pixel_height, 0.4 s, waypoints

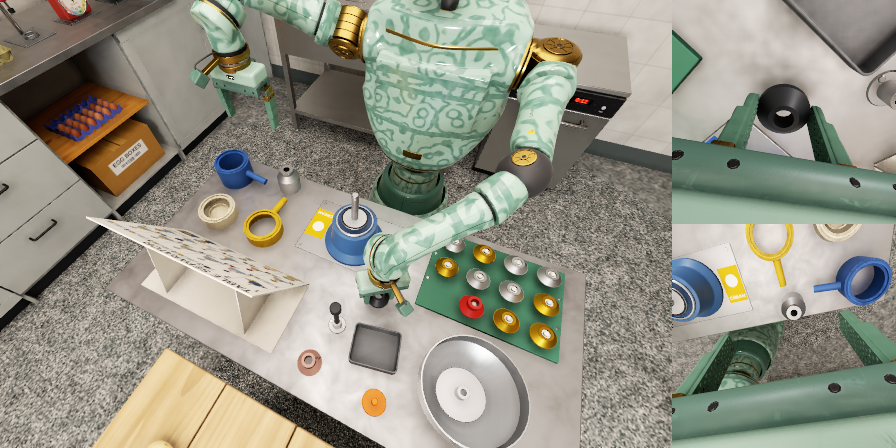R -209 434 607, 1 100 1, -90 1 43, 110. L 78 727 284, -1 100 0, -98 -1 -19, 52. Base. Camera 758, -3 82 57, 100 4 0

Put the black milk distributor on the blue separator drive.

R251115324 L369240167500500500490 B500500500
